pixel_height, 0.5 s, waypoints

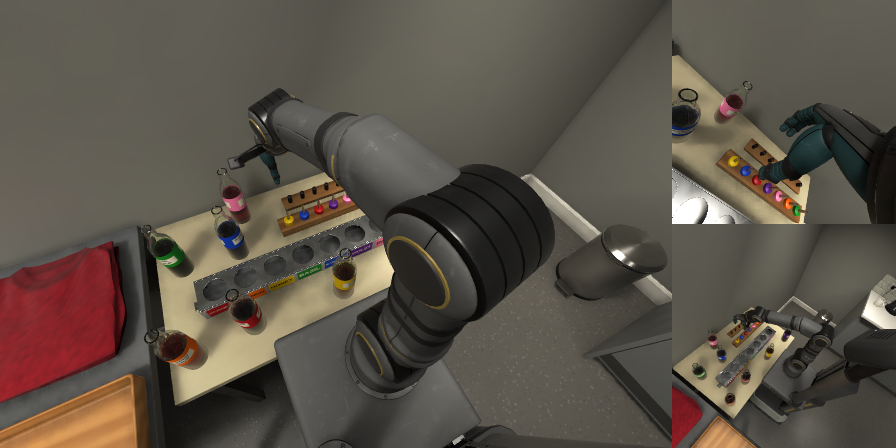R -138 442 447, 0 100 0, -41 0 91, 57, tips 13 5 105, 18 73 106, 3 76 105. Base. Camera 733, 0 83 56, 100 0 0

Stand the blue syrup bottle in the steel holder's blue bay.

R210199233500507501489t500506500i500495500m500494500 B500500500
